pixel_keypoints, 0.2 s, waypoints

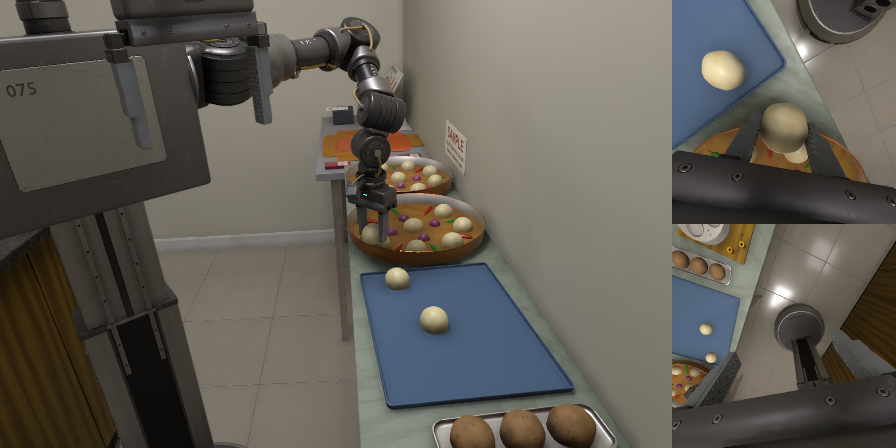R -124 -98 436, 6 90 43, -80 30 -51, 110. L 88 22 1077, 6 90 43, -71 -26 65, 50. Base. Camera 578, -6 -90 -43

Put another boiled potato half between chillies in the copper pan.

R346142502 L531420612522481599543487615 B500500500
